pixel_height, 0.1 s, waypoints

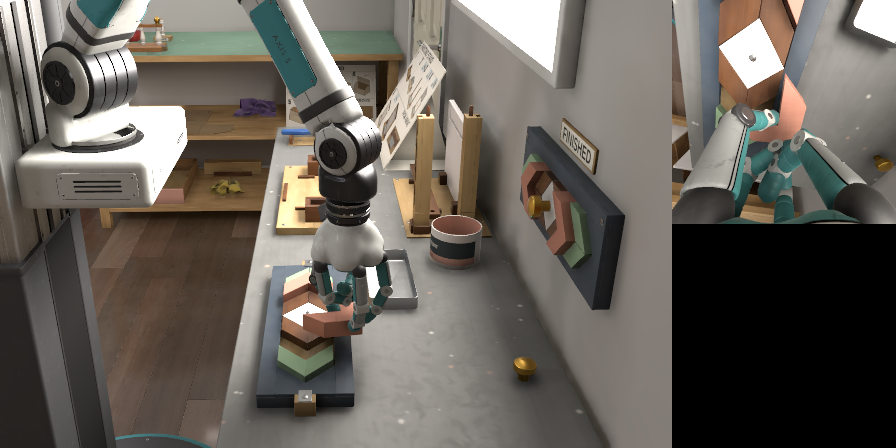R 15 547 914, 0 100 0, 81 0 -59, 32, tips 0 -22 147, -21 7 87, 14 21 148, -14 20 147, 15 5 113. Base. Camera 622, 0 41 91, 100 0 0

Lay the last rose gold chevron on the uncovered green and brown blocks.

R339314074500519500485t500505498i501499504m496496498r504496498l502501496 B500500500
